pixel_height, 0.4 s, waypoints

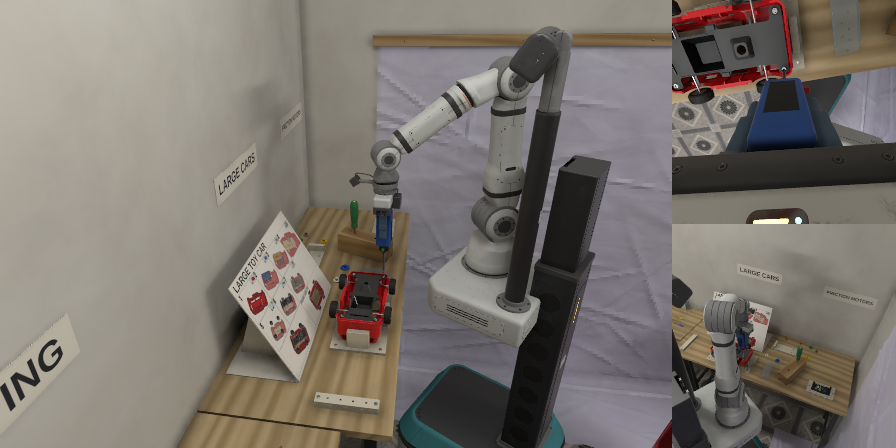R 127 622 1189, 1 100 0, 26 0 97, 42. Camera 867, -1 45 89, 100 2 0

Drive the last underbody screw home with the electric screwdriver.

R383231240500500500490
